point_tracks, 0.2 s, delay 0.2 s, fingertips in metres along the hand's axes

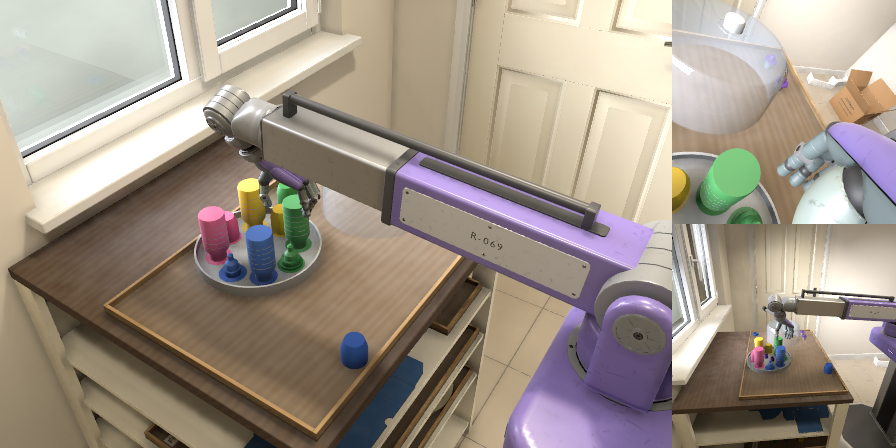R -93 -41 1206, -12 75 65, 99 6 12, 56, tips 15 12 123, 21 84 123, 4 83 123, -12 84 119, -28 85 106. Base. Camera 856, -3 -79 -61
0: (291.0, 149.4, 1.128)
1: (266.0, 200.2, 1.202)
2: (306.0, 202.7, 1.211)
3 thumb: (0.015, 0.012, 0.123)
4 index: (0.021, 0.084, 0.123)
5 middle: (0.004, 0.083, 0.123)
6 ring: (-0.012, 0.084, 0.119)
7 little: (-0.028, 0.085, 0.106)
base: (0.000, 0.000, 0.000)

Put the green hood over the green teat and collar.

0: (287.3, 119.1, 1.175)
1: (264.3, 175.4, 1.234)
2: (302.2, 171.5, 1.260)
3 thumb: (0.015, 0.011, 0.123)
5 middle: (0.004, 0.084, 0.123)
6 ring: (-0.012, 0.085, 0.119)
7 little: (-0.028, 0.086, 0.106)
